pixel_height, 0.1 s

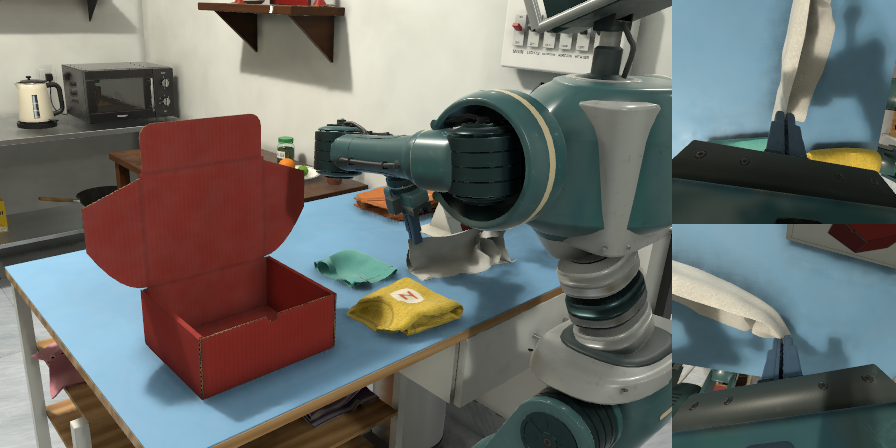R 405 490 1397, 9 99 -13, 43 7 90, 2. L 193 489 1301, 28 96 4, 46 -9 -88, 2. Base. Camera 570, 1 33 94, 100 -3 0

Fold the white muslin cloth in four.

R494230062499501499498 L411242064498500499498 B500500500
